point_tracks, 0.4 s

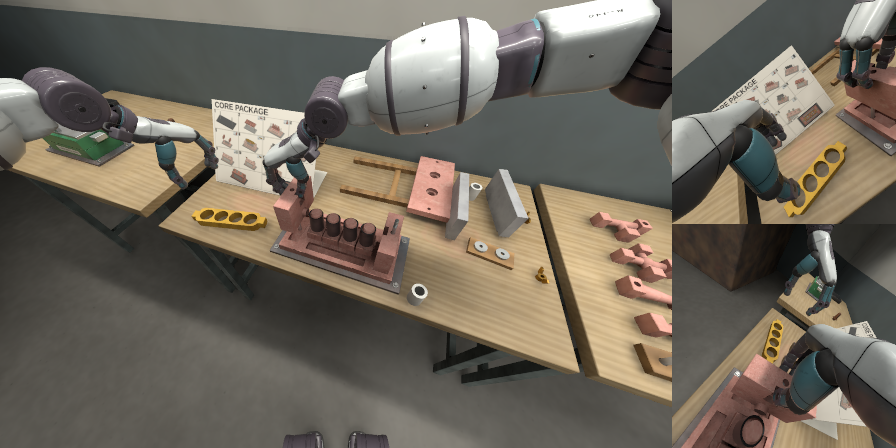R -122 -91 608, 2 62 78, -95 -23 21, 26, tips 22 34 153, 29 81 154, 5 81 155. L -379 -142 611, 0 63 78, -47 69 -55, 76, tips 21 -10 153, 30 -106 155, 6 -106 155. Base. Head 0 51. Camera 613, 0 -63 -78
0: (280.4, 150.6, 0.514)
1: (297.6, 191.0, 0.603)
2: (282.3, 187.6, 0.613)
3: (0.022, 0.034, 0.153)
4: (0.029, 0.081, 0.154)
5: (0.005, 0.081, 0.155)
10: (170.6, 128.7, 0.517)
11: (181.0, 181.1, 0.584)
12: (209.6, 161.4, 0.637)
13: (0.021, -0.010, 0.153)
14: (0.030, -0.106, 0.155)
15: (0.006, -0.106, 0.155)
base: (0.000, 0.000, 0.000)
head: (0.000, 0.891)

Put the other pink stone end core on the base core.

0: (284.1, 169.4, 0.552)
1: (297.6, 203.9, 0.643)
2: (287.7, 201.6, 0.650)
3: (0.023, 0.062, 0.144)
4: (0.029, 0.063, 0.148)
5: (0.006, 0.071, 0.151)
10: (170.3, 128.6, 0.516)
11: (180.8, 181.0, 0.583)
12: (209.4, 161.2, 0.636)
15: (0.006, -0.105, 0.155)
